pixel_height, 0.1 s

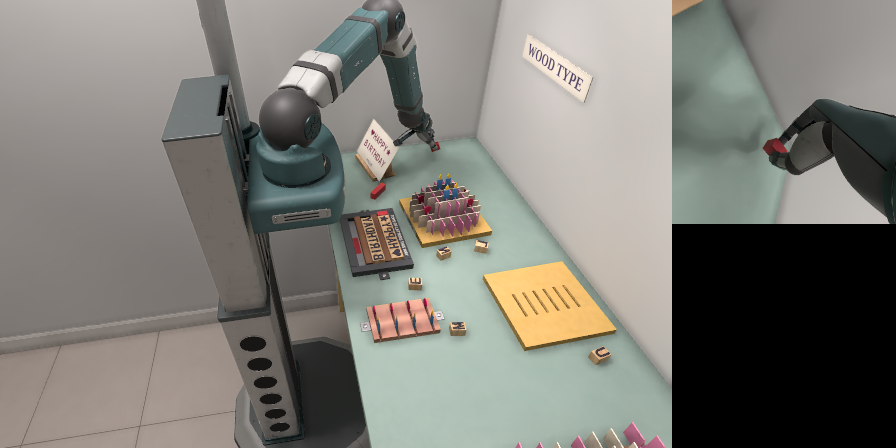R 290 766 1262, 56 83 3, 0 -4 100, 4, tips 15 32 123, 16 60 125, 7 44 69. Base. Camera 824, -4 66 75, 100 5 0

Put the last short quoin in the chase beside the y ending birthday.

R432141065501492489496t502516495i503485495m500500497
